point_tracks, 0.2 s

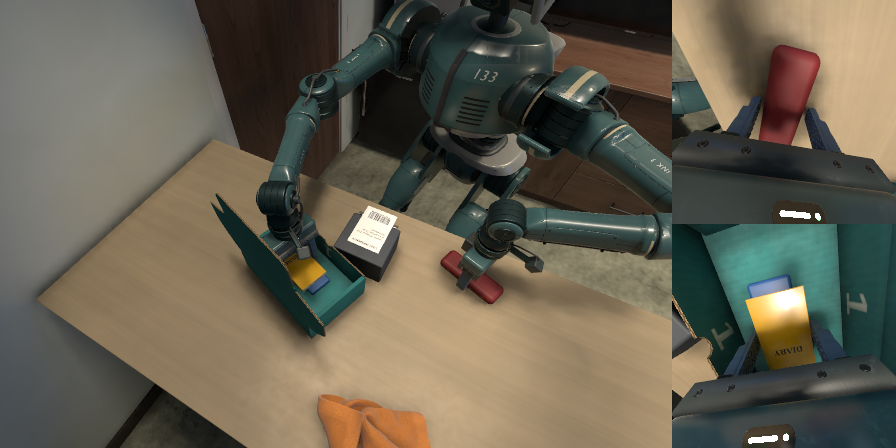R -84 92 802, 12 67 73, -75 55 -38, 69. L 309 115 793, 2 58 81, -75 55 -37, 62. Base. Camera 734, -1 -59 -81
0: (286.8, 228.8, 0.714)
1: (313.4, 251.8, 0.819)
2: (282.9, 274.9, 0.785)
10: (488.4, 245.7, 0.695)
11: (459.5, 284.8, 0.777)
12: (481.4, 263.0, 0.808)
base: (0.000, 0.000, 0.000)

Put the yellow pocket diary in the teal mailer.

0: (287.5, 229.7, 0.718)
1: (316.1, 250.8, 0.825)
2: (280.9, 277.4, 0.786)
10: (487.6, 247.2, 0.700)
11: (461.4, 283.3, 0.785)
12: (478.1, 266.6, 0.809)
